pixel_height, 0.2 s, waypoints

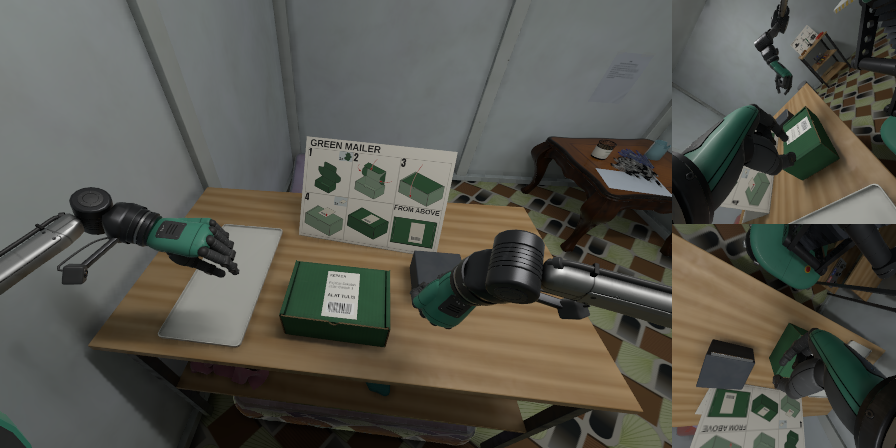R 186 442 294, 10 57 81, -41 77 -49, 7, tips 15 31 124, 16 63 125, 6 44 74, -10 41 66, -21 39 60. L -208 420 318, 44 89 8, -89 42 17, 10, tips 15 -29 125, 15 -64 125, 6 -44 74, -10 -40 66, -21 -39 59. Base. Head 7 41. Camera 637, 0 69 73, 100 1 0

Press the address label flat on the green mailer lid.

done
